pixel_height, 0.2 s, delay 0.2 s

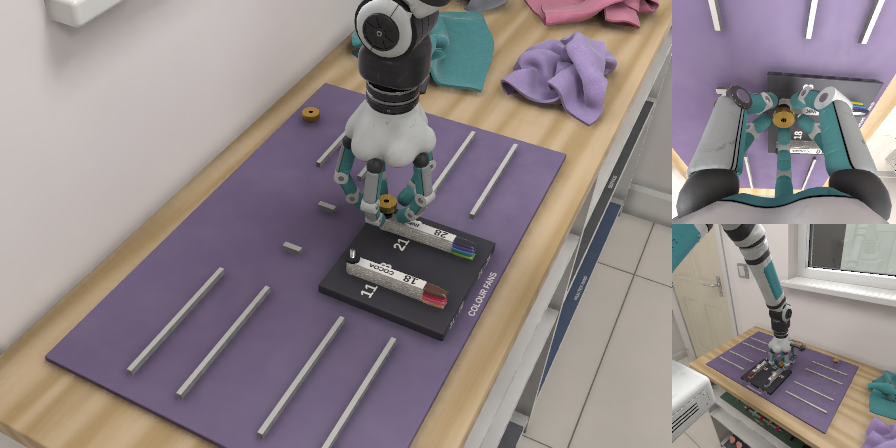R 66 650 766, 0 100 0, 21 0 -98, 36, tips 0 -26 147, 25 -8 146, 15 21 146, -15 21 146, -25 -8 147. Base. Camera 713, 0 67 74, 100 -1 0

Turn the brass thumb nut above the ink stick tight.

R385201063499431501501t500500500i500500500m500500499r500501500l499500499
